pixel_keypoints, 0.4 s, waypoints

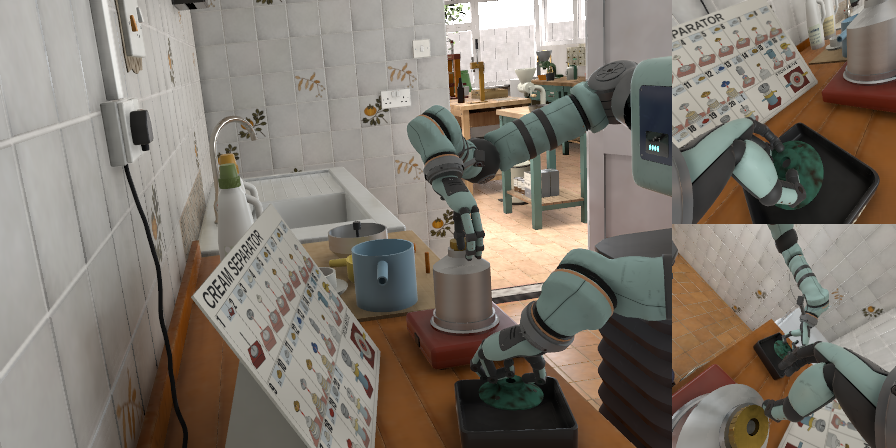R 208 37 1094, 10 97 23, 15 22 -97, 45, tips 13 15 104, 20 73 105, 5 73 105. L 231 211 904, 23 80 55, 94 -5 -33, 18, tips 14 -18 91, 14 -59 92, 5 -38 53. Base. Camera 502, -10 -97 -23

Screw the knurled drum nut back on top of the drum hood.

R617421518614522521628539513t497489500i500499500m500500500 L663637501681735503664734498t500490496i502511495m500500500 B500500500
